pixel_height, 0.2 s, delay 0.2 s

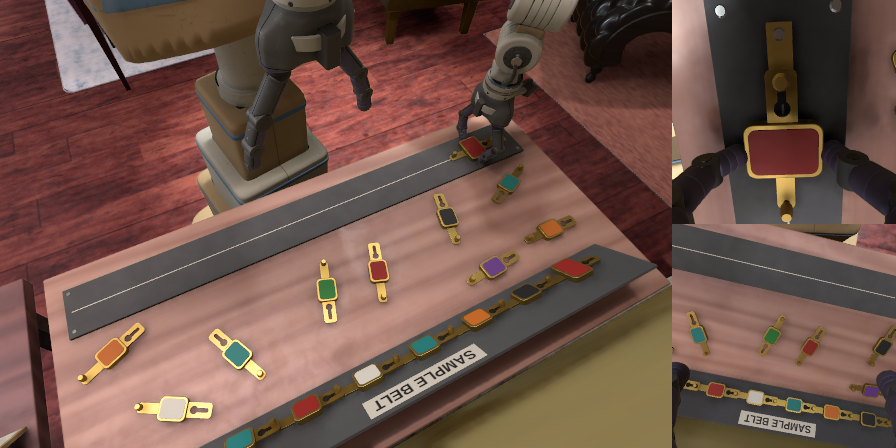R -23 322 313, 0 100 0, 81 0 59, 126, tips 0 -74 146, 0 74 147. L 291 623 558, 0 100 1, 44 1 -90, 49, tips 0 33 146, 0 -32 146. Base. Camera 644, 1 86 51, 100 -1 0

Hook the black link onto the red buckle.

R310127323500500500500 L472145021500500500516t500508500i500491500 B500500500
